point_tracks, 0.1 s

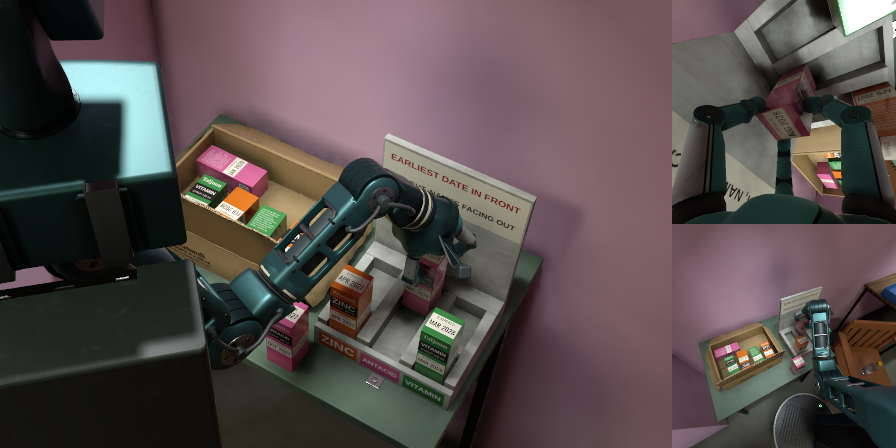R 143 49 1367, 13 43 89, -99 6 11, 51, tips 0 -34 152, 29 17 152, -30 17 152. Camera 2002, 3 -65 -76
0: (425.4, 220.9, 1.260)
1: (451.6, 253.7, 1.364)
2: (405.1, 256.4, 1.371)
3: (0.000, -0.034, 0.152)
4: (0.029, 0.017, 0.152)
5: (-0.030, 0.017, 0.152)

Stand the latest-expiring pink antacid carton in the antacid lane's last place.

0: (425.3, 224.1, 1.269)
1: (446.5, 256.7, 1.373)
2: (410.1, 258.8, 1.379)
3: (0.000, -0.022, 0.149)
4: (0.019, 0.011, 0.149)
5: (-0.017, 0.005, 0.147)
